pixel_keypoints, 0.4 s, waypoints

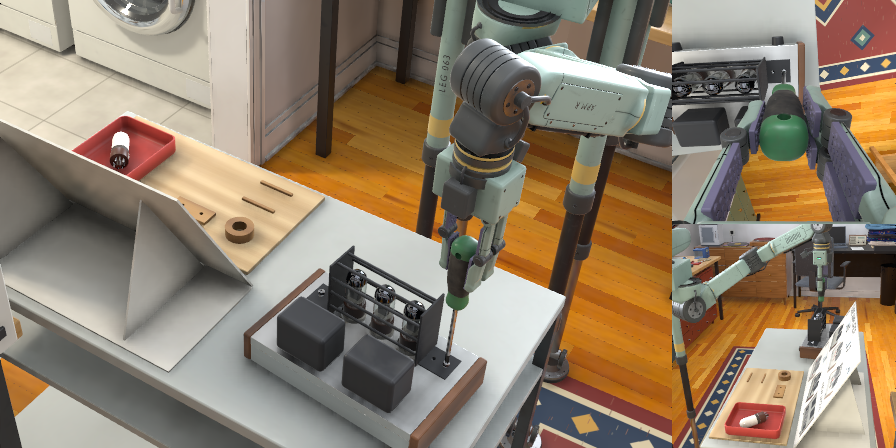R 149 44 1200, -5 76 65, 76 45 -47, 31. Base. Camera 1037, 4 -76 -65

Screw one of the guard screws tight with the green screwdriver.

R638430499609554487641550512 B500500500
